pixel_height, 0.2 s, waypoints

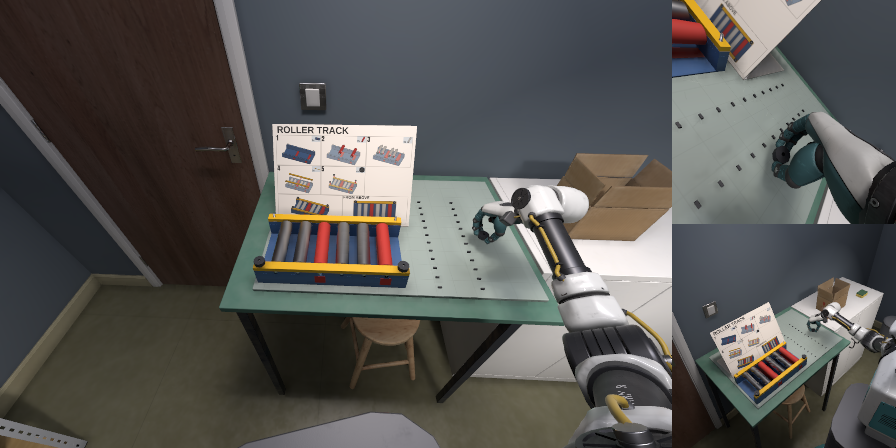R 411 581 537, -1 100 0, -33 -1 94, 20, tips 15 29 124, 24 64 125, 7 65 125, -10 40 60, -21 40 54. Base. Camera 653, 0 71 71, 100 0 0

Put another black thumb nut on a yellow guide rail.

R464226086500489500486t501512497i499495498m500493497r500501499l500500499 B500500500
